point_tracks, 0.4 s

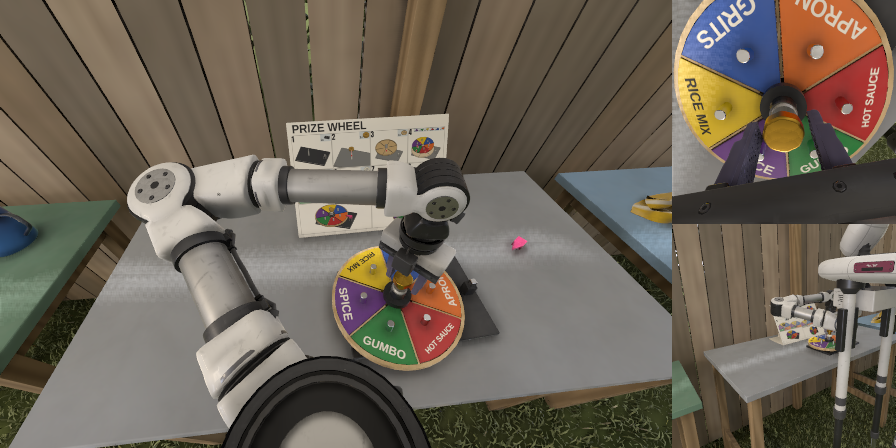R 133 107 493, 0 68 73, 75 49 -45, 46. Base. Camera 548, 0 -68 -73
0: (417.6, 239.1, 0.405)
1: (388.4, 268.2, 0.508)
2: (417.9, 288.1, 0.478)
base: (0.000, 0.000, 0.000)

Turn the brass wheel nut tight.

0: (417.8, 238.7, 0.405)
1: (386.5, 280.6, 0.488)
2: (418.6, 274.8, 0.497)
